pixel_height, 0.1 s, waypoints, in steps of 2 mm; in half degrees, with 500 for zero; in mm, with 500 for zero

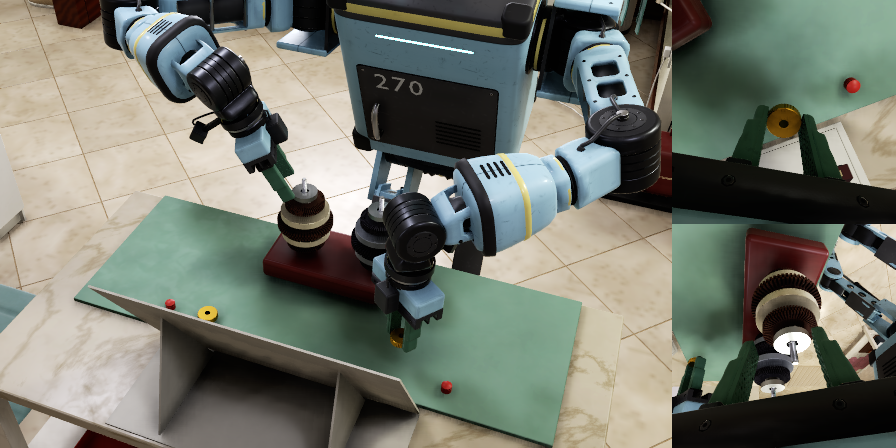R -81 764 1005, 42 91 2, -5 0 100, 54. L 97 879 783, -2 100 0, 51 1 -86, 31. Camera 1819, 0 65 76, 100 0 0

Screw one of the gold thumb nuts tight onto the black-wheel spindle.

R269194520500484507490 L399304487501484499469
